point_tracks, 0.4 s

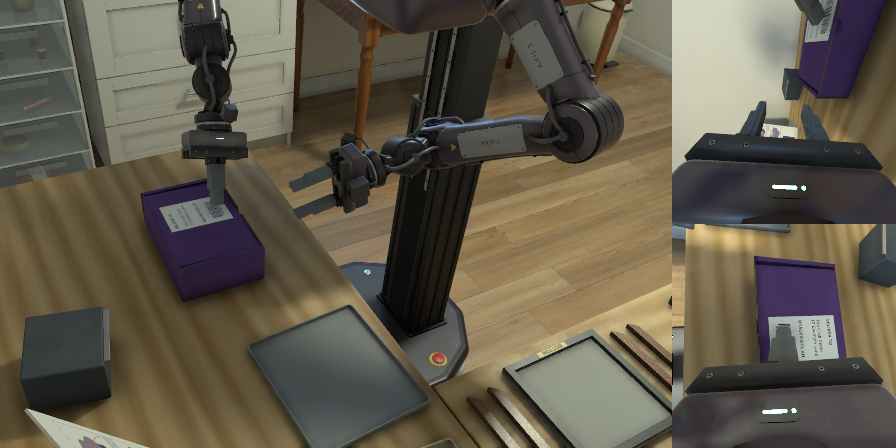R -217 -47 1194, 4 100 1, -83 4 -55, 0. L -62 -43 1112, -88 38 -29, 8 72 68, 50. Base. Camera 1623, 7 -78 -63
0: (213.3, 131.6, 1.192)
1: (221.0, 197.4, 1.200)
2: (210.8, 197.6, 1.189)
10: (359.8, 172.6, 1.147)
11: (301.0, 212.9, 1.136)
12: (296.0, 181.9, 1.088)
base: (0.000, 0.000, 0.000)

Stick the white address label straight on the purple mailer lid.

0: (213.4, 136.5, 1.198)
1: (221.2, 202.0, 1.205)
2: (210.9, 202.2, 1.194)
10: (359.5, 172.8, 1.147)
11: (300.7, 213.0, 1.136)
12: (295.7, 182.1, 1.088)
